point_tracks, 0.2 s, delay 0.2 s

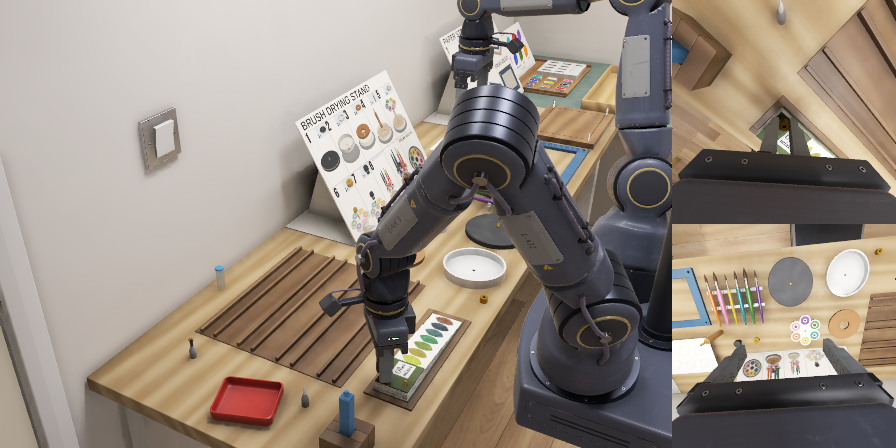R 290 -252 1514, 2 87 48, -51 43 -75, 110. L 78 234 1128, 2 87 48, -16 -47 87, 14. Camera 790, -2 -87 -48
0: (474.0, 50.8, 1.456)
1: (480.4, 97.3, 1.563)
2: (458.6, 115.6, 1.466)
10: (384.2, 307.8, 1.070)
11: (381.1, 362.0, 1.143)
12: (385.7, 375.9, 1.114)

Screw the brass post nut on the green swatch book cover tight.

0: (473.9, 50.8, 1.457)
1: (480.3, 97.4, 1.563)
2: (458.5, 115.6, 1.466)
10: (384.0, 309.0, 1.070)
11: (388.5, 365.7, 1.137)
12: (377.2, 374.4, 1.119)
